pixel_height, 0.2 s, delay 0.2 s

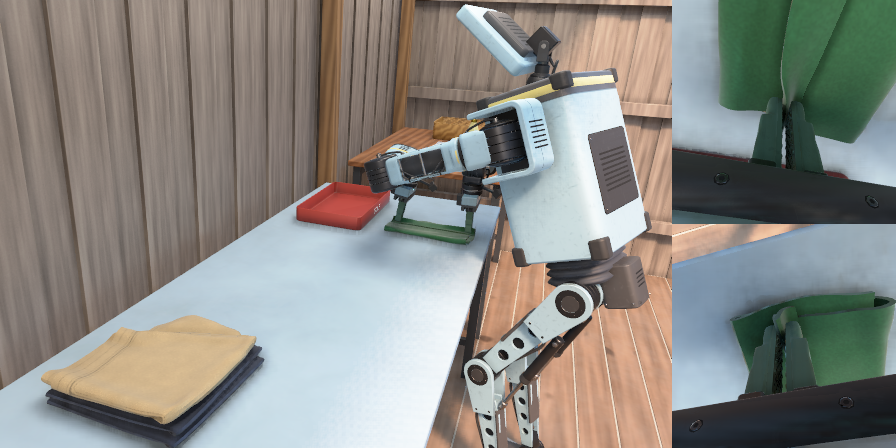R 461 603 1678, 3 100 -1, -37 0 -93, 5. L 241 602 1763, -15 99 5, -38 -1 -93, 5. Base. Camera 636, 1 34 94, 100 -4 0

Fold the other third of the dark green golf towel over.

R469226037500500500535 L399215038500500499535 B500500500
